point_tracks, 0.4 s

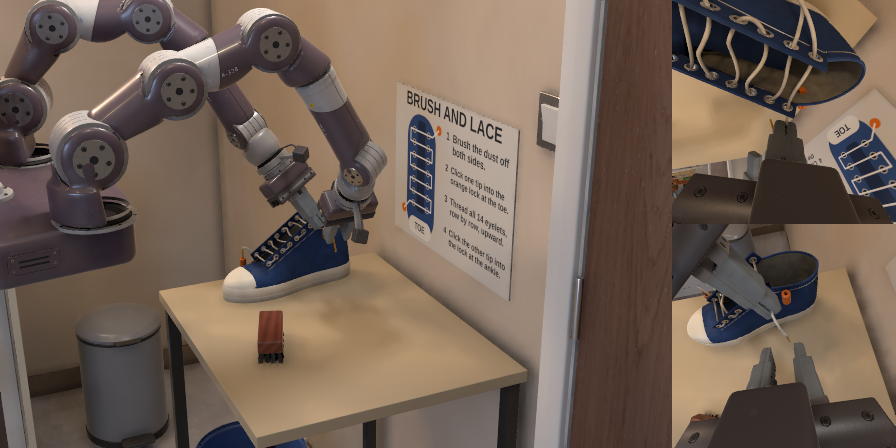R 2 16 1796, -20 53 83, 92 -18 34, 24. L -35 -6 1853, 60 78 20, 66 -62 43, 1. Base. Camera 782, -1 -94 -35
0: (349.5, 196.6, 1.697)
1: (325.1, 234.0, 1.788)
2: (346.7, 229.6, 1.803)
10: (278.9, 171.2, 1.829)
11: (320.3, 216.7, 1.857)
12: (313.1, 223.4, 1.848)
base: (0.000, 0.000, 0.000)

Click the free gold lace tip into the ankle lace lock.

0: (346.9, 211.5, 1.710)
1: (320.2, 238.5, 1.810)
2: (342.5, 237.1, 1.822)
10: (275.5, 174.1, 1.828)
11: (318.5, 217.8, 1.858)
12: (311.9, 224.5, 1.849)
